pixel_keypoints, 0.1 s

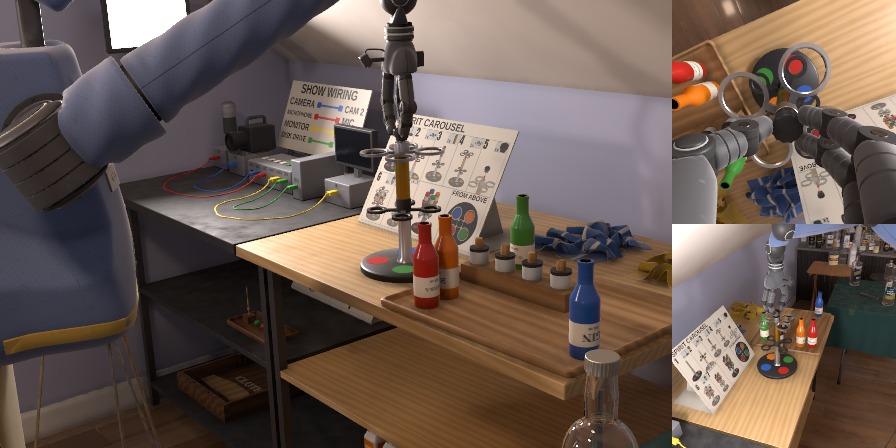R 136 -204 1966, 4 96 27, -19 -26 95, 23, tips 0 -22 176, 15 23 178, -15 23 178. Base. Camera 663, -6 -96 -27

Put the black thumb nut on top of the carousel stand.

R563268500563355503565352496t500506498i500496499m500493498 B500500500
